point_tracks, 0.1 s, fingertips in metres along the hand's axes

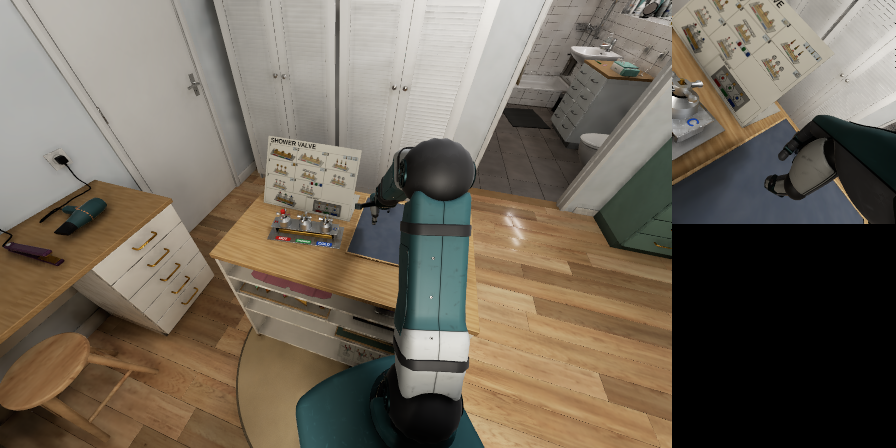R 141 -25 944, 0 70 71, 4 -71 70, 15, tips 16 25 125, 15 68 125, 6 43 74. Base. Head -16 46. Camera 775, 0 -71 -71
0: (376.5, 190.8, 0.859)
1: (373.1, 219.6, 0.932)
2: (372.4, 213.0, 0.957)
3 thumb: (0.016, 0.025, 0.125)
4 index: (0.015, 0.068, 0.125)
5 middle: (0.006, 0.043, 0.074)
base: (0.000, 0.000, 0.000)
head: (-0.283, 0.801)

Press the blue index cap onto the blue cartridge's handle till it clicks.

0: (396.4, 192.5, 0.865)
1: (391.1, 221.1, 0.938)
2: (390.9, 214.6, 0.963)
3 thumb: (0.016, 0.025, 0.124)
